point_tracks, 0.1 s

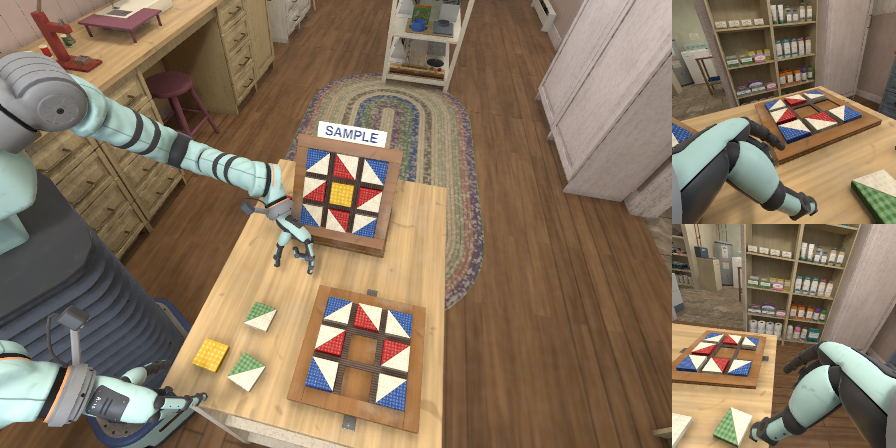R -224 228 479, 31 15 94, 83 44 -34, 45, tips 13 0 105, 13 79 105, 6 36 62. L -94 94 741, -16 96 22, -97 -20 14, 43, tips 12 -1 105, 12 -77 105, 6 -36 62. Base. Camera 705, 3 -64 -77
0: (99.3, 412.9, 0.366)
1: (165.5, 367.0, 0.490)
2: (195.9, 394.2, 0.468)
3: (0.013, 0.000, 0.105)
4: (0.013, 0.079, 0.105)
5: (0.006, 0.036, 0.062)
10: (300.3, 213.2, 0.715)
11: (279.5, 262.1, 0.745)
12: (306.3, 268.1, 0.737)
13: (0.012, -0.001, 0.105)
14: (0.012, -0.077, 0.105)
15: (0.006, -0.036, 0.062)
base: (0.000, 0.000, 0.000)

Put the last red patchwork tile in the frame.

0: (99.5, 412.9, 0.366)
1: (165.8, 367.0, 0.490)
2: (196.0, 394.1, 0.468)
3: (0.013, 0.001, 0.105)
5: (0.006, 0.037, 0.062)
10: (283.8, 201.4, 0.736)
11: (263.5, 249.1, 0.767)
12: (289.4, 255.2, 0.758)
15: (0.006, -0.037, 0.062)
